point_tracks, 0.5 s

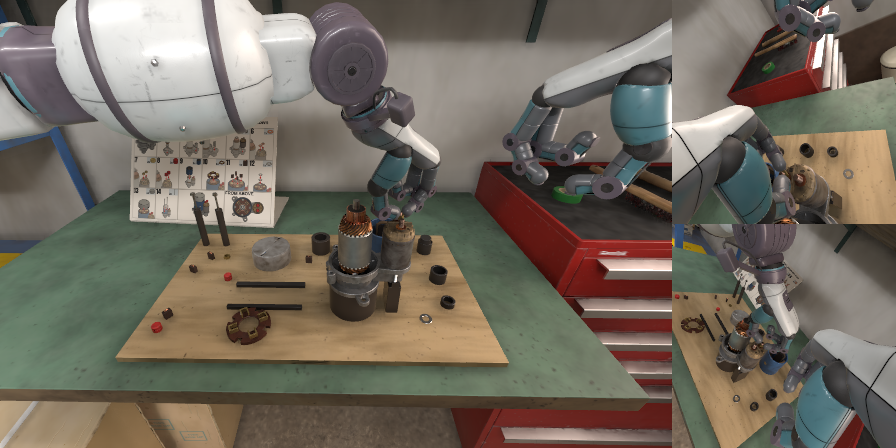R 248 -41 336, 0 85 52, -52 -44 73, 7, tips 24 39 134, 26 78 136, 9 54 93. L 100 -13 481, -7 85 52, -83 25 -51, 0, tips 24 -44 134, 27 -73 136, 9 -54 93. Base. Camera 436, 0 -86 -52
0: (603.8, 67.3, 0.273)
1: (566.6, 191.1, 0.326)
2: (541.8, 182.8, 0.345)
3: (0.024, 0.039, 0.134)
4: (0.026, 0.078, 0.136)
5: (0.009, 0.054, 0.093)
10: (411.8, 141.4, 0.418)
11: (392.2, 216.4, 0.476)
12: (401.1, 213.5, 0.486)
13: (0.024, -0.044, 0.134)
14: (0.027, -0.073, 0.136)
15: (0.009, -0.054, 0.093)
base: (0.000, 0.000, 0.000)

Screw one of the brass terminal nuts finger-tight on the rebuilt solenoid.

0: (603.1, 67.5, 0.274)
1: (566.1, 191.2, 0.326)
2: (541.3, 182.9, 0.346)
10: (413.4, 143.1, 0.419)
11: (391.8, 215.5, 0.483)
12: (404.2, 217.4, 0.480)
13: (0.025, -0.051, 0.130)
14: (0.029, -0.063, 0.131)
15: (0.009, -0.054, 0.089)
